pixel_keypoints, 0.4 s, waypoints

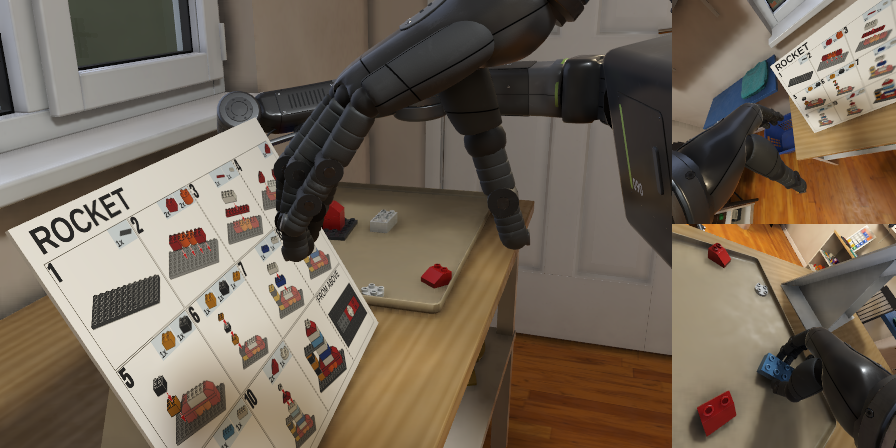R -100 49 1046, 3 94 33, 32 30 -90, 29, tips 15 23 125, 24 67 126, 6 67 126, -10 40 66, -21 39 59. L 40 2 385, 3 95 32, 99 0 -10, 96, tips 15 12 123, 21 -106 124, 4 -106 125, -13 -107 122, -28 -104 102. Base. Camera 406, -3 -95 -32

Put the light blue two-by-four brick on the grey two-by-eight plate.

R430410501433518493437528509t503535487i498483494m499486494r500500495l501500497 L570173501674505500469504500
